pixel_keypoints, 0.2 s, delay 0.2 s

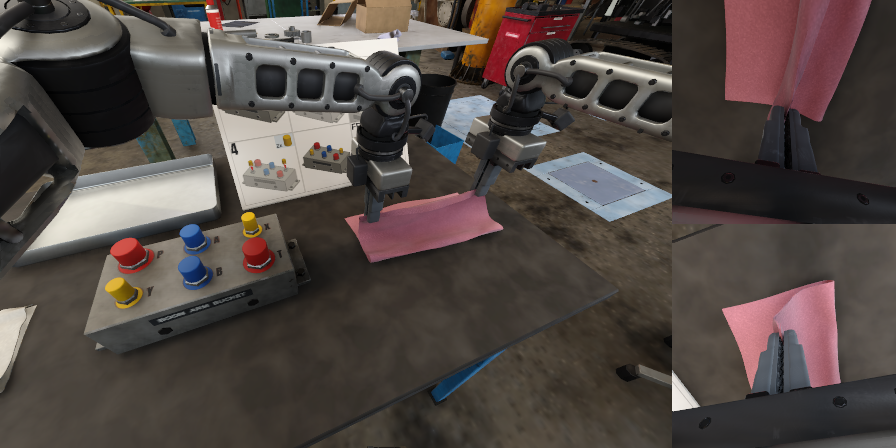R 281 -70 508, 0 71 70, 31 67 -68, 3. L 63 -19 458, 0 72 70, 31 66 -68, 3. Base. Head 0 45. Camera 382, 0 -71 -71

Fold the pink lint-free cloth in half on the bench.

R650377599623450587631462582 L532410608530497589524483593 B500500500
